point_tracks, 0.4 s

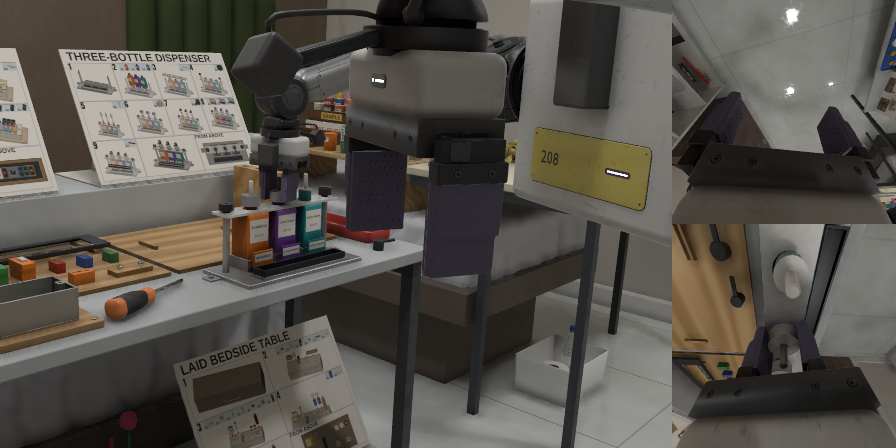R -103 -55 1388, -4 97 23, 87 15 -46, 32. L 45 3 457, -4 97 23, -38 -23 90, 94. Base. Camera 400, 4 -97 -23
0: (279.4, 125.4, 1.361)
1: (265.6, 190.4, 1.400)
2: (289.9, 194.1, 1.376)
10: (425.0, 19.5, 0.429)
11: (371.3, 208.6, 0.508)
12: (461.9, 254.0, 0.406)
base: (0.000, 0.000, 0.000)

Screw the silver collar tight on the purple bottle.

0: (279.9, 125.4, 1.361)
1: (264.1, 189.9, 1.404)
2: (292.5, 194.5, 1.374)
10: (425.2, 19.3, 0.430)
11: (371.4, 208.4, 0.508)
12: (462.0, 253.8, 0.406)
